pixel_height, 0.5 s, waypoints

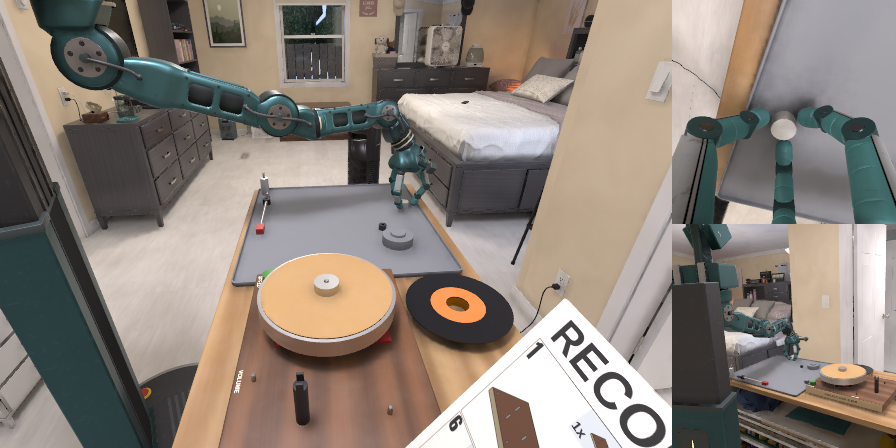R 185 399 887, 0 100 0, -100 0 3, 33, tips 0 -25 153, 21 12 153, -21 12 152. Base. Camera 423, 0 47 88, 100 1 0

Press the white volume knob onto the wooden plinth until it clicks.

R403199023500500500489t500507500i494496500m504498500 B500500500
